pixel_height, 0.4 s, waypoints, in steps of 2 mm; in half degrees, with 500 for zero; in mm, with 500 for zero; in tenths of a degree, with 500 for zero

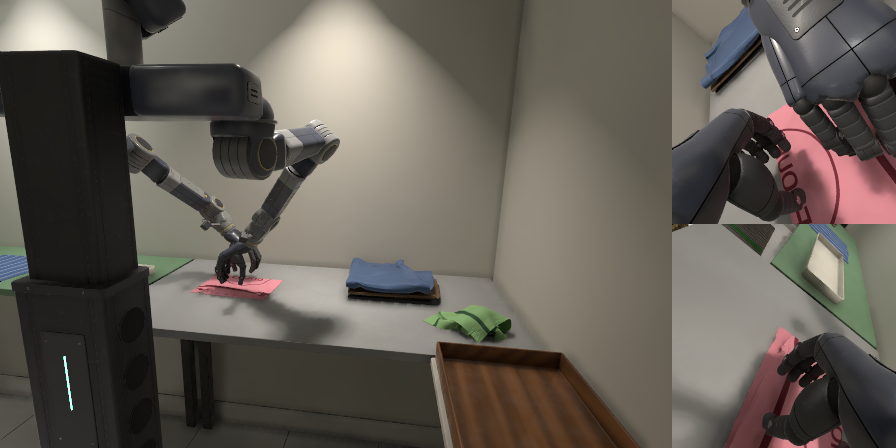R -328 431 1141, -1 100 0, -98 -1 21, 45, tips 15 17 125, 21 77 125, 4 77 125, -13 77 122, -27 80 109. L -319 431 1258, 1 100 0, -99 1 15, 45, tips 15 -17 125, 21 -77 125, 4 -77 125, -13 -77 121, -28 -79 110. Base. Camera 1259, 0 21 98, 100 -2 0

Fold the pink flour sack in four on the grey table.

R229280412500497498501t500500500i500500500m500500500r500500500l500500500 L244268412500503501501t500500500i500500500r500500500l500500500 B500500500
